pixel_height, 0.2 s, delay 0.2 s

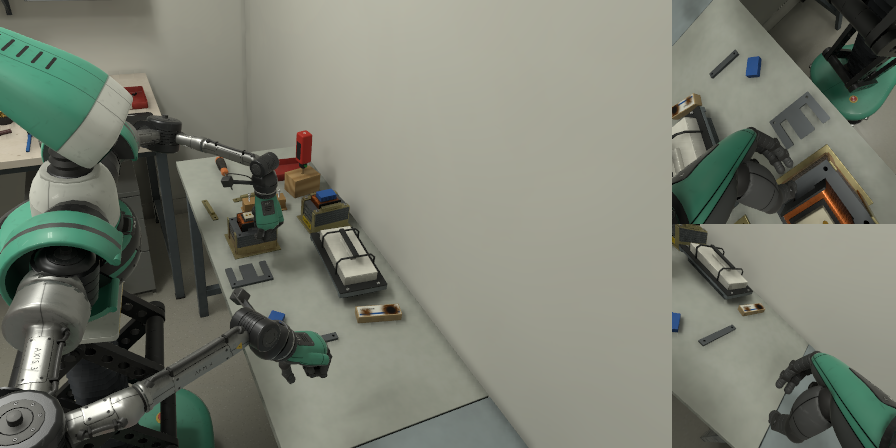R 3 814 618, 0 100 0, 84 0 54, 30, tips 15 25 124, 24 69 126, 6 70 125, -10 40 66, -22 40 59. L -149 902 1174, -21 84 50, -34 -54 77, 16, tips 15 -32 124, 24 -64 125, 6 -63 125, -10 -41 63, -21 -39 57. Base. Camera 1005, 5 59 80, 100 -8 0

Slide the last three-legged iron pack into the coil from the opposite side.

R301372191500500500501t500500500m500499500r500500500l500500500 L255231115484544498524t500513500i500489500m500489500r500500502l500500502 B500500500
